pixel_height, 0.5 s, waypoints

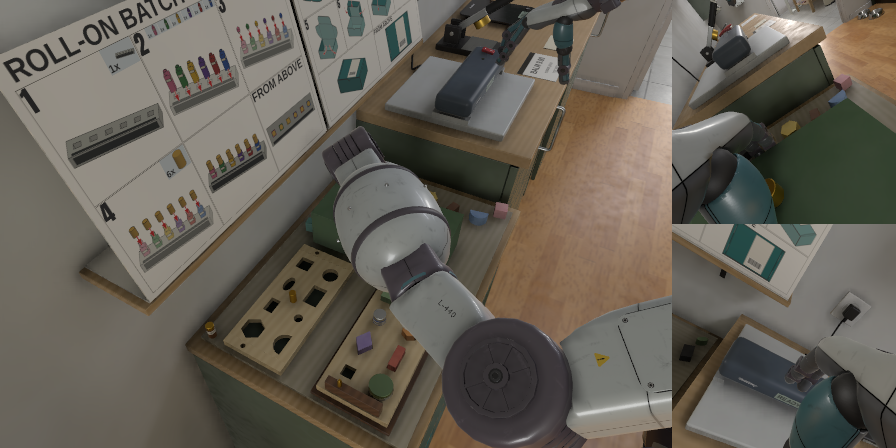R 426 500 989, -3 100 2, -78 -4 63, 119, tips 21 -14 152, 30 130 154, 6 130 155. L 95 693 716, 0 100 0, -49 0 -87, 119, tips 21 22 146, 30 -138 148, 6 -137 151. Camera 783, -1 70 71, 100 2 0

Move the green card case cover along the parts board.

R532065283t500500500i500500500m500500500 L388212103500500500500t500487504i500510503m500508502
